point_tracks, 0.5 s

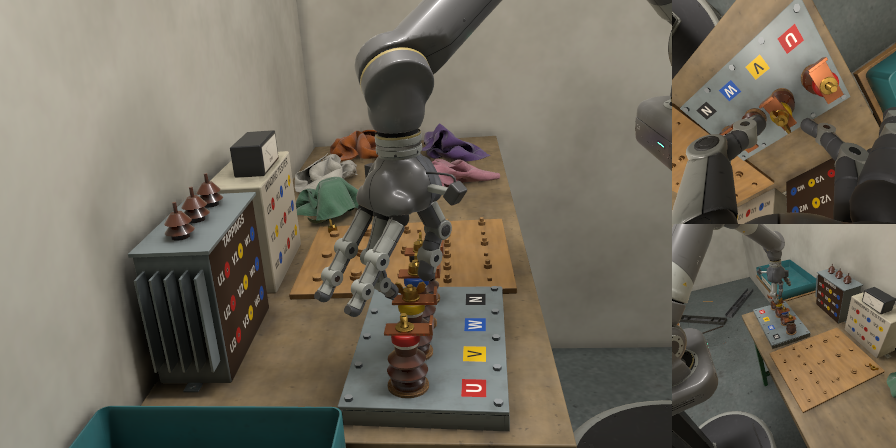R 100 71 959, 10 93 36, -77 30 -57, 47, tips 0 -37 176, 30 125 157, 0 34 178, -30 125 157. Camera 573, -10 -93 -35
0: (401.1, 192.7, 0.917)
1: (423.6, 266.0, 0.978)
2: (389.3, 282.6, 0.940)
3: (0.000, -0.037, 0.176)
4: (0.030, 0.125, 0.157)
5: (0.000, 0.034, 0.178)
6: (-0.030, 0.125, 0.157)

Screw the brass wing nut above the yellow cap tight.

0: (402.0, 193.2, 0.920)
1: (416.7, 269.7, 0.974)
2: (398.5, 279.1, 0.952)
3: (0.000, -0.022, 0.174)
4: (0.030, 0.123, 0.158)
5: (0.000, 0.016, 0.175)
6: (-0.030, 0.123, 0.158)
